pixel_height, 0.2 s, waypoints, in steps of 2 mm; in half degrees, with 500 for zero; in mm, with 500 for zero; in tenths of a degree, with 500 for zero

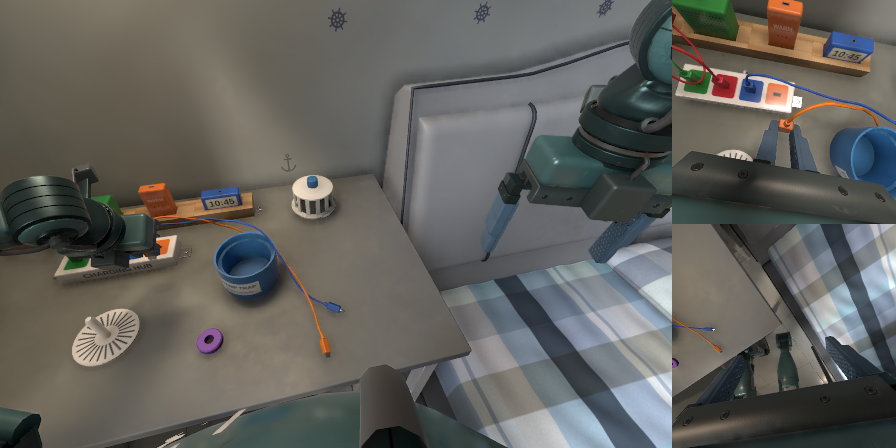R 237 253 229, 0 100 0, 99 0 -14, 110. L -331 394 344, -10 87 49, 99 2 17, 17. Base. Camera 1249, 0 69 72, 100 0 0

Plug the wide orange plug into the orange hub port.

R544244498 L140244423518495501484 B500500500
